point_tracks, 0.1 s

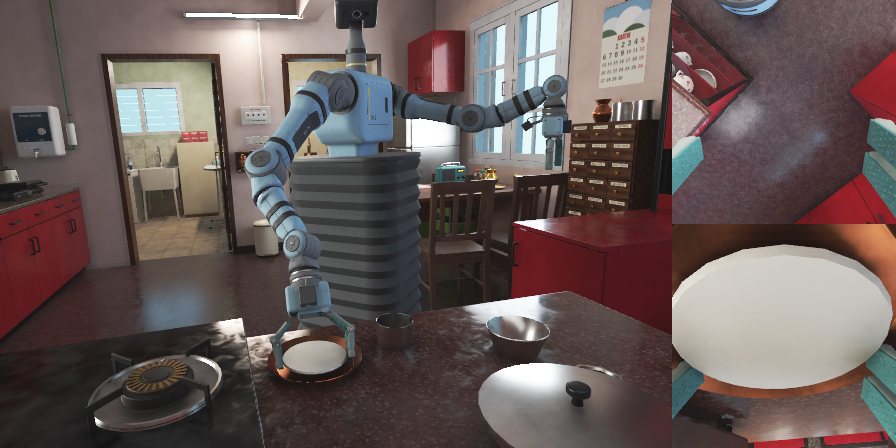R -37 257 790, 14 91 -40, 99 -12 7, 119. L 640 -168 1279, 4 98 20, 52 -19 83, 120. Camera 421, -4 -98 -20
0: (307.5, 298.8, 0.837)
1: (277.2, 368.1, 0.785)
2: (352.2, 357.1, 0.795)
10: (552.2, 125.4, 1.255)
11: (552.3, 164.9, 1.337)
12: (547.5, 168.7, 1.221)

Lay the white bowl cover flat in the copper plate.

0: (307.5, 298.7, 0.837)
1: (276.9, 368.0, 0.785)
2: (352.6, 357.1, 0.795)
10: (552.3, 125.5, 1.256)
11: (552.3, 164.9, 1.337)
12: (547.6, 168.7, 1.221)
